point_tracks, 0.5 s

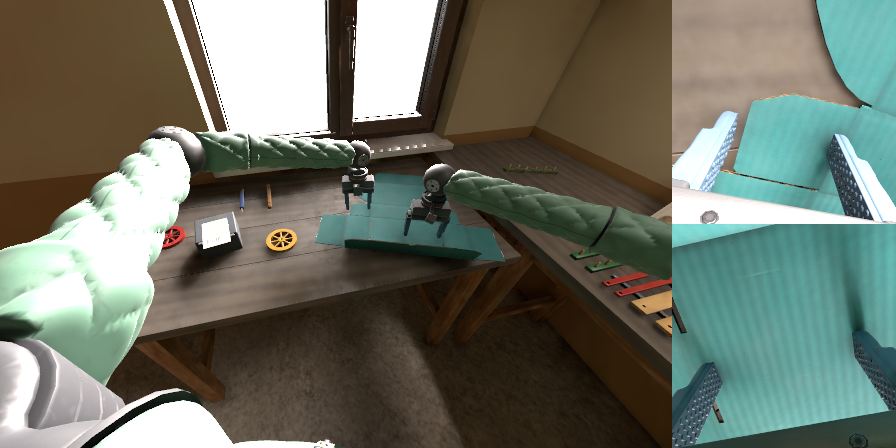R 292 29 838, 0 74 68, -99 -7 8, 99. L 85 -70 946, 7 74 67, 100 -2 -9, 69. Base. Head 17 42. Camera 603, 0 -74 -68
0: (430.7, 203.7, 0.756)
1: (439.7, 233.1, 0.833)
2: (403.5, 230.4, 0.843)
10: (356.8, 177.5, 0.866)
11: (369.0, 204.4, 0.942)
12: (345.6, 205.0, 0.950)
base: (0.000, 0.000, 0.000)
head: (0.298, 0.733)

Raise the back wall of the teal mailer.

0: (429.6, 207.4, 0.764)
1: (438.8, 236.3, 0.840)
2: (402.7, 233.9, 0.849)
10: (359.1, 177.6, 0.870)
11: (371.2, 205.0, 0.943)
12: (348.0, 205.7, 0.951)
head: (0.296, 0.733)
